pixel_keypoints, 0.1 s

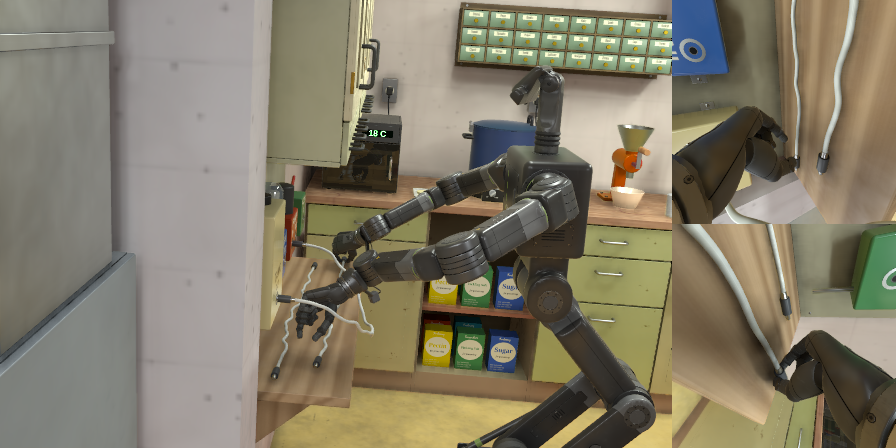R 26 121 2597, 1 54 84, -100 -8 6, 5, tips 15 33 124, 16 60 126, 7 45 62, -10 43 56, -22 42 51. L -66 266 1841, -34 81 -47, 87 9 -49, 15, tips 15 -26 124, 15 -68 126, 7 -44 74, -10 -41 66, -21 -39 59. Base. Camera 794, 6 -97 -25

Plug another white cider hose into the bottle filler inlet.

R507524500509552500505551500t501515495i502486495m500500500r500500500l500500500 L490592503479652497464650502t500500500i499499500m499500500r500500500l500500500 B500500500
